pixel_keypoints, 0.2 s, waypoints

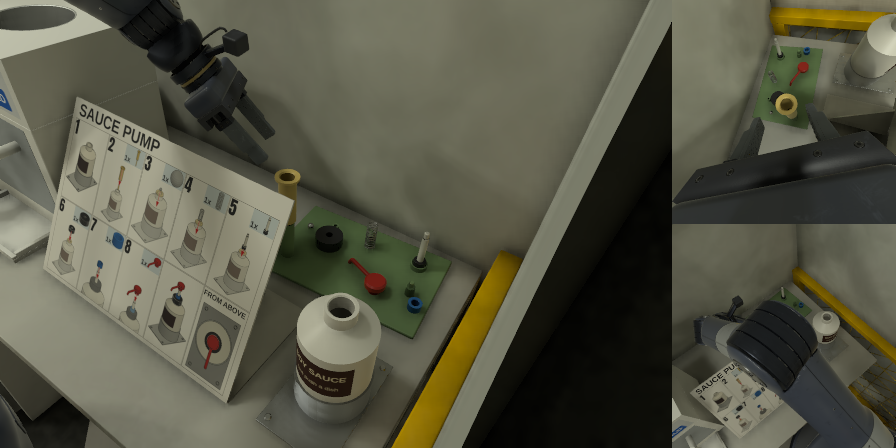R -112 -124 696, 57 64 52, -4 65 -76, 62. Base. Camera 613, 7 -75 -66

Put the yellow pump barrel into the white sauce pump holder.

R376295509435369503427407514 B500500500
